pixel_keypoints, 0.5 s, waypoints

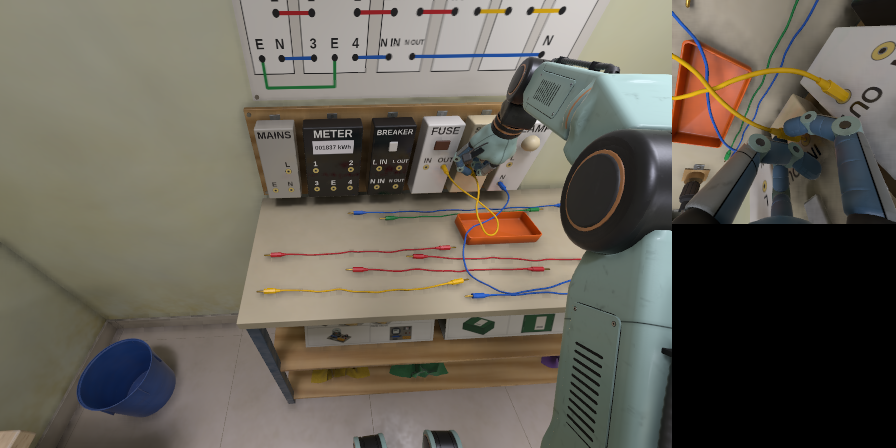R 346 -126 692, -2 46 89, -6 -88 46, 18, tips 0 28 103, 11 2 132, -11 1 132. Base. Camera 535, 0 -70 -72

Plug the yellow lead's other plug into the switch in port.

R659378497633428513631415499t500500500i488499493m512500493 B500500500
